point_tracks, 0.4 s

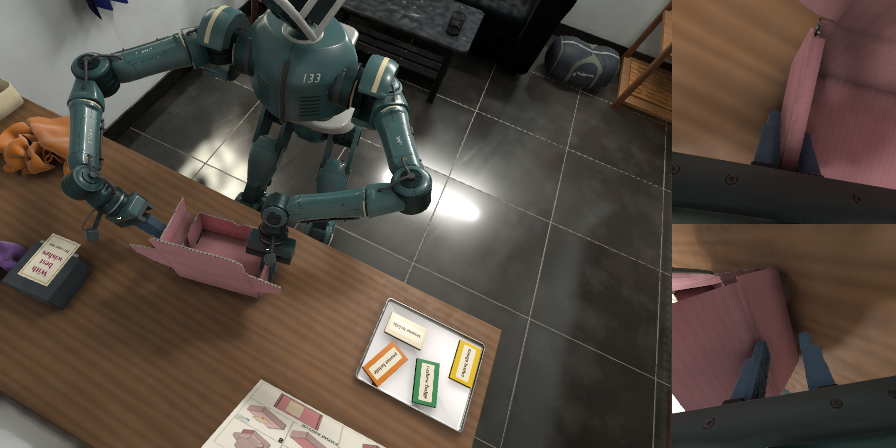R -426 24 968, 56 54 63, -79 13 60, 32. L -177 128 1006, -21 77 61, -96 -27 1, 9. Base. Camera 974, 11 -48 -87
0: (118.7, 205.2, 0.892)
1: (168.5, 231.4, 0.952)
2: (157.4, 233.7, 0.983)
10: (271.4, 238.1, 0.933)
11: (260.9, 271.4, 1.006)
12: (271.8, 274.4, 1.006)
base: (0.000, 0.000, 0.000)

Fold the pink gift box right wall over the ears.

0: (127.9, 206.2, 0.879)
1: (181.0, 231.5, 0.928)
2: (165.8, 235.6, 0.975)
10: (271.9, 240.5, 0.958)
11: (261.9, 274.2, 1.027)
12: (272.1, 276.9, 1.027)
